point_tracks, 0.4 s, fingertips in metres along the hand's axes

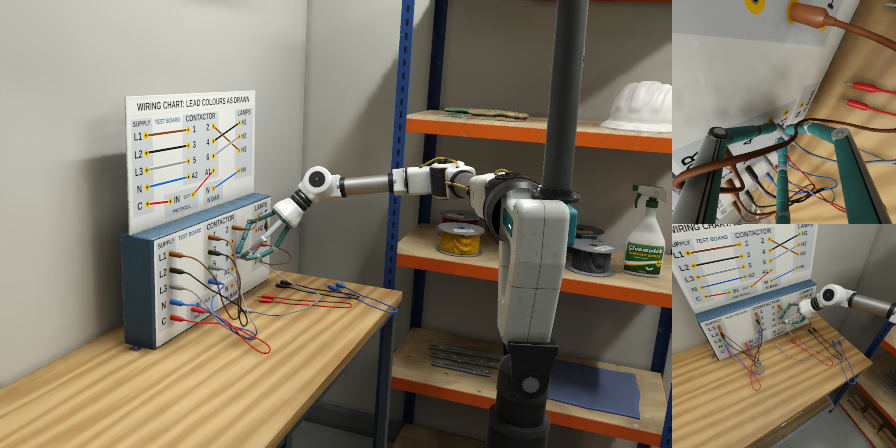R -254 88 1809, -72 70 -4, 66 65 -37, 14, tips 0 -20 200, 10 2 196, -10 3 196. Base. Camera 1525, 5 -97 -24
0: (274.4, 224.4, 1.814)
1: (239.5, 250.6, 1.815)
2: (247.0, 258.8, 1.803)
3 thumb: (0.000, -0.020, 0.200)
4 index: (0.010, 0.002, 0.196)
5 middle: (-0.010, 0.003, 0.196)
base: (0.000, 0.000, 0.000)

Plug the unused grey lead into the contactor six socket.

0: (270.9, 223.0, 1.818)
1: (237.6, 250.8, 1.817)
2: (242.0, 255.6, 1.809)
3 thumb: (0.000, -0.019, 0.199)
4 index: (-0.005, 0.001, 0.191)
5 middle: (0.005, 0.001, 0.191)
